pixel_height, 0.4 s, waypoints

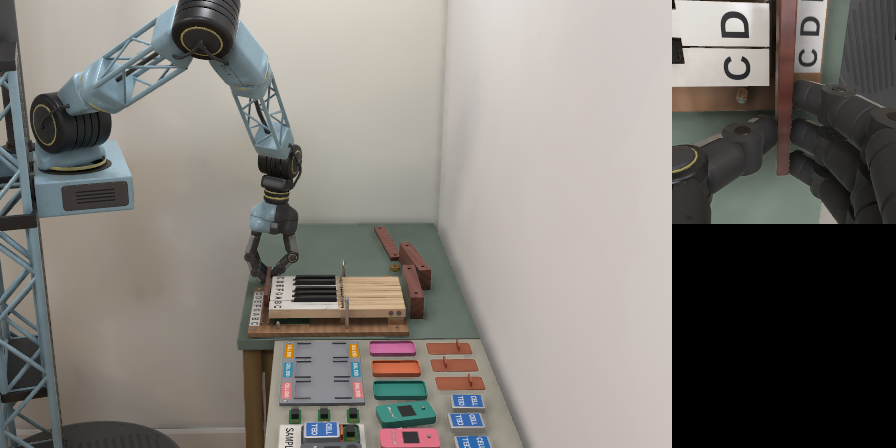R -157 783 1945, -11 99 -2, -99 -11 0, 4, tips 0 -15 175, 30 11 178, 0 12 178, -30 13 178. Camera 833, 0 32 95, 100 0 0

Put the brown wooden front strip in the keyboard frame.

R269272044502500500496t500528484i500484493m500485493r500485494
